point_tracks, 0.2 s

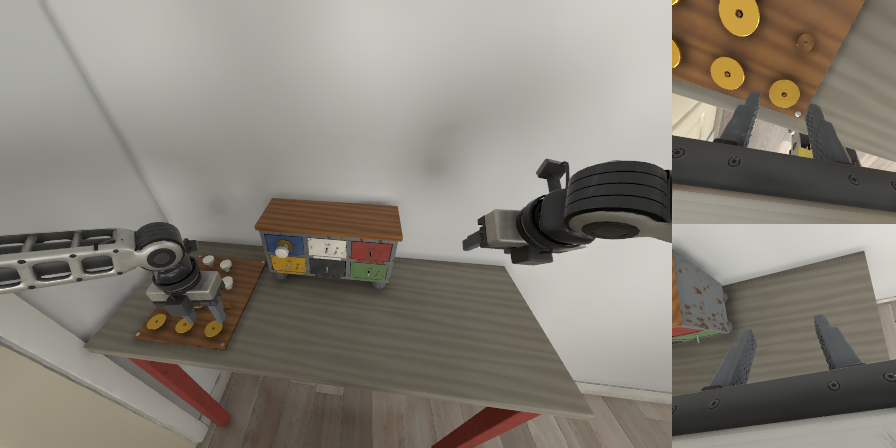R 282 41 420, 7 30 95, 99 7 -9, 62. L -279 199 491, 0 79 62, 100 -2 2, 50. Base. Camera 527, 0 -79 -62
0: (539.2, 226.2, 0.306)
1: (464.7, 243.3, 0.424)
2: (512.0, 246.8, 0.417)
10: (182.0, 280.2, 0.417)
11: (221.7, 315.1, 0.491)
12: (188.9, 316.0, 0.490)
base: (0.000, 0.000, 0.000)

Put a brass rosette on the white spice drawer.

0: (539.2, 226.2, 0.306)
1: (464.7, 243.3, 0.424)
2: (511.9, 246.8, 0.417)
10: (182.6, 281.4, 0.418)
11: (222.1, 315.9, 0.493)
12: (189.4, 316.7, 0.492)
